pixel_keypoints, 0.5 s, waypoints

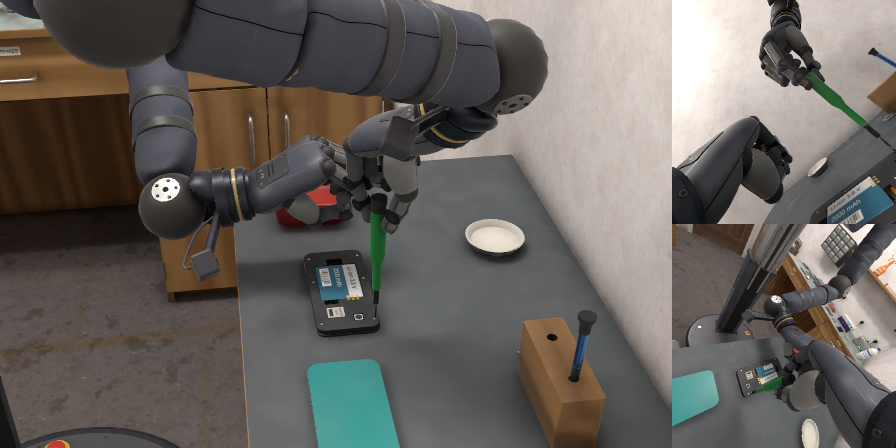R 44 -6 855, 1 78 62, -73 -41 54, 1, tips 13 38 124, 15 62 125, 7 45 62, -10 43 56, -21 40 52. L 41 -24 985, 85 29 44, -51 69 52, 0, tips 21 -44 81, 17 -48 124, 6 -44 74, -10 -40 66, -23 -38 60. Base. Camera 1489, -1 -83 -56

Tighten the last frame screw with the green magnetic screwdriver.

R537334501544501498539487500t503518493i503480493m500500501r499499500l501500500 L442417499531477500540459500t500500500i500500501m500500501r500500500l500500500 B500500500
